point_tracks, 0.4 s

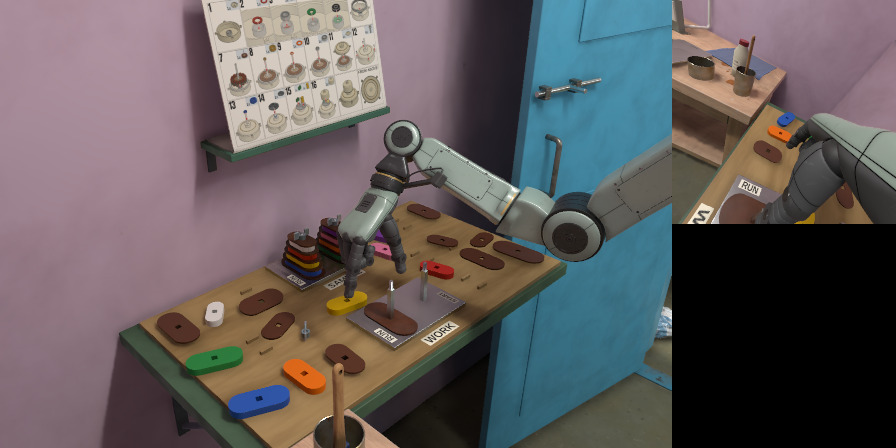R 74 100 1174, 14 93 35, -79 31 -53, 74, tips 21 -7 149, 19 120 150, 8 52 89, -14 48 80. Base. Camera 777, -2 -89 -46
0: (366.5, 217.0, 1.132)
1: (392.6, 267.4, 1.199)
2: (354.8, 285.4, 1.149)
3: (0.021, -0.007, 0.149)
4: (0.019, 0.120, 0.150)
5: (0.008, 0.052, 0.089)
6: (-0.014, 0.048, 0.080)
base: (0.000, 0.000, 0.000)

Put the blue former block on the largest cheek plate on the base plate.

0: (329.7, 231.7, 1.074)
1: (359.3, 285.4, 1.138)
2: (312.7, 302.5, 1.093)
3: (0.019, -0.010, 0.148)
4: (0.019, 0.123, 0.149)
5: (0.008, 0.052, 0.090)
6: (-0.014, 0.048, 0.079)
